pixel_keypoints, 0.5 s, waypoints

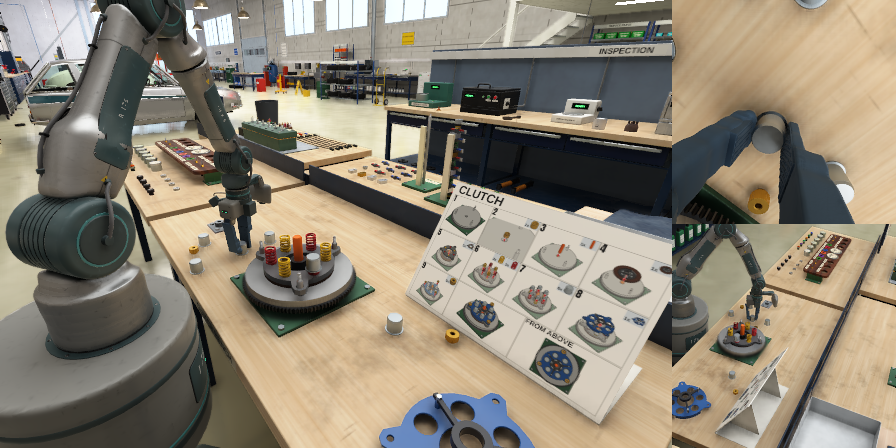R -265 58 1008, 1 91 42, 40 -39 83, 30. Base. Camera 494, -1 -91 -42

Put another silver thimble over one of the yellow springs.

R404461484407522497412518472 B500500500
